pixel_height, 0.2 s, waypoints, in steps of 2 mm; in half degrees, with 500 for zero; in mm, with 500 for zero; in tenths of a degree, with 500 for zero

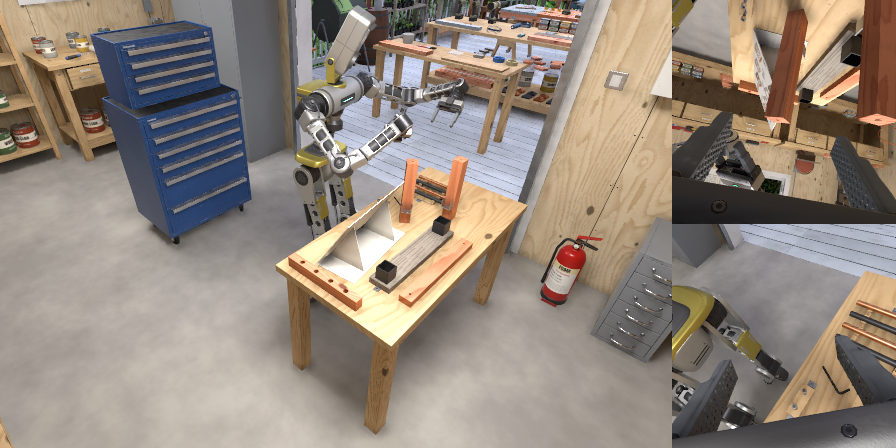R 269 755 1677, -2 62 79, 100 0 3, 86. L 519 755 1851, -47 61 -64, 81 0 -59, 86. Base. Camera 1860, 1 59 80, 100 -2 0

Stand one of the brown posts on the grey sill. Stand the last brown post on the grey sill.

R392135553500500500500 L441121553500500500500 B547498452
